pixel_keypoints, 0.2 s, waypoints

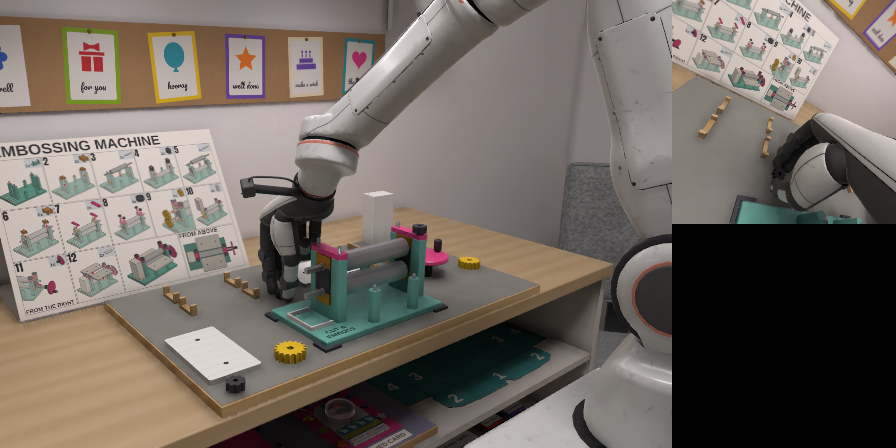R -91 104 1022, -3 96 29, -39 -28 88, 18, tips 21 44 177, 34 82 179, 9 84 178, -14 57 93, -30 55 84. Base. Camera 415, 2 -96 -27

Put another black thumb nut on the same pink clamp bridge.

R446489500447594507443587493t501510498i499500500m500498499r500500496l501501497
